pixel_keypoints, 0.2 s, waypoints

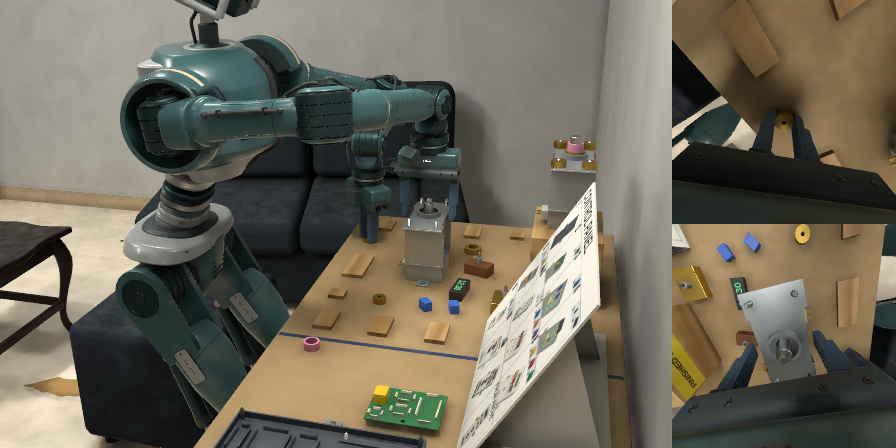R 177 -24 1461, 3 93 37, -96 -8 28, 77. L 70 24 1667, 2 93 37, 47 32 -82, 24. Base. Camera 649, -3 -93 -37

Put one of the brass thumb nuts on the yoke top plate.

R592377496 L531431498533512504529507492
